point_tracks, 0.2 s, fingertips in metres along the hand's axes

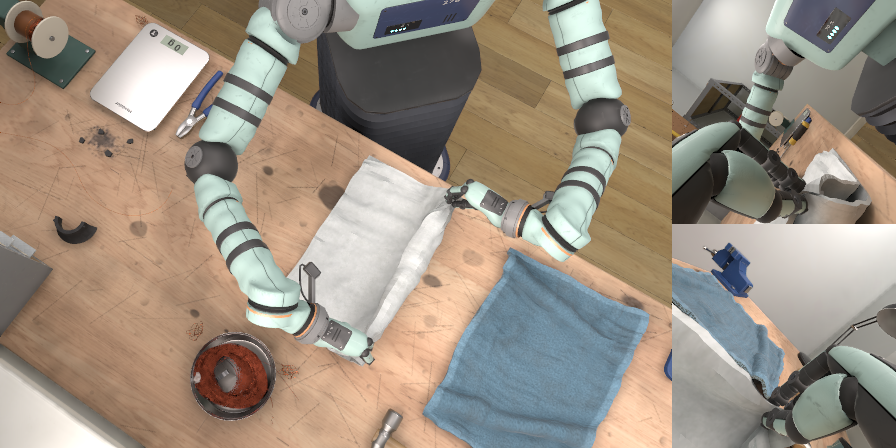R 50 212 931, 34 43 84, 80 33 -50, 0, tips 13 31 105, 19 41 105, 2 38 105. L 214 -47 1007, -46 3 89, 73 59 36, 0, tips 10 -26 106, 19 -36 103, 7 -40 106. Camera 1040, 0 -29 -96
0: (340.6, 329.8, 0.831)
1: (359.5, 346.0, 0.936)
2: (369.3, 351.3, 0.926)
3 thumb: (0.013, 0.031, 0.105)
4 index: (0.019, 0.041, 0.105)
5 middle: (0.002, 0.038, 0.105)
10: (499.6, 191.9, 0.900)
11: (455.6, 200.5, 1.011)
12: (448.5, 193.9, 1.003)
13 thumb: (0.010, -0.026, 0.106)
14 index: (0.019, -0.036, 0.103)
15 middle: (0.007, -0.040, 0.106)

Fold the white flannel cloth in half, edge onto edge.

0: (343.0, 331.5, 0.832)
1: (360.9, 346.9, 0.938)
2: (370.7, 352.2, 0.928)
3 thumb: (0.015, 0.051, 0.096)
4 index: (0.016, 0.028, 0.099)
5 middle: (0.004, 0.032, 0.101)
10: (499.7, 192.1, 0.902)
11: (456.5, 201.4, 1.013)
12: (449.3, 194.8, 1.006)
13 thumb: (0.015, -0.051, 0.096)
14 index: (0.016, -0.029, 0.099)
15 middle: (0.004, -0.031, 0.102)
